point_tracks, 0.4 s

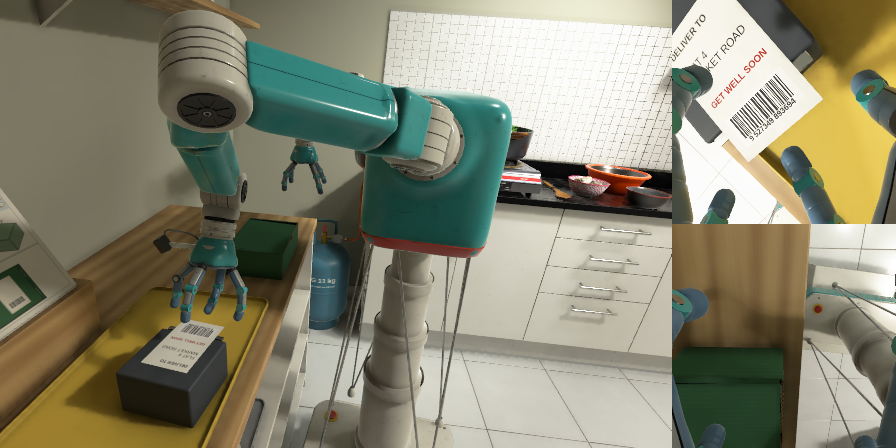R -102 -120 1172, -7 93 37, 66 32 -68, 126, tips 0 -64 121, 84 0 118, 0 84 118, -70 0 119. L -229 148 662, -15 99 -1, -97 -14 17, 106, tips 0 60 123, 63 0 123, 0 -59 123, -7 0 123. Base. Camera 1303, 7 -93 -37
0: (303.9, 146.0, 1.128)
1: (289.0, 178.9, 1.222)
2: (317.0, 190.6, 1.122)
3: (0.000, -0.064, 0.121)
4: (0.084, 0.000, 0.118)
5: (0.000, 0.084, 0.118)
6: (-0.070, 0.000, 0.119)
10: (215.4, 239.7, 0.663)
11: (173.2, 300.7, 0.673)
12: (238.4, 313.5, 0.651)
13: (0.000, 0.060, 0.123)
14: (0.063, 0.000, 0.123)
15: (0.000, -0.059, 0.123)
16: (-0.007, 0.000, 0.123)
base: (0.000, 0.000, 0.000)

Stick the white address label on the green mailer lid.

0: (303.9, 145.9, 1.127)
1: (289.0, 178.8, 1.222)
2: (317.0, 190.6, 1.122)
3: (0.000, -0.065, 0.121)
4: (0.083, 0.000, 0.118)
6: (-0.070, 0.000, 0.120)
10: (211.5, 255.2, 0.656)
11: (168.7, 316.5, 0.666)
12: (234.6, 330.2, 0.644)
14: (0.062, 0.000, 0.123)
15: (0.000, -0.060, 0.124)
